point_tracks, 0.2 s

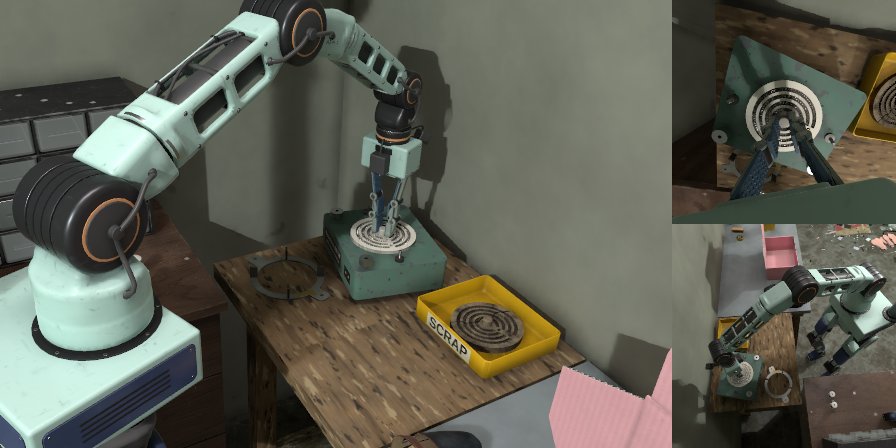R 95 -1 1362, -5 86 51, 82 33 -47, 16. Base. Camera 792, 5 -86 -51
0: (388.7, 167.5, 1.301)
1: (375.3, 219.4, 1.370)
2: (391.2, 225.5, 1.353)
base: (0.000, 0.000, 0.000)

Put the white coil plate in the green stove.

0: (388.8, 167.5, 1.300)
1: (372.1, 218.2, 1.374)
2: (394.5, 226.8, 1.350)
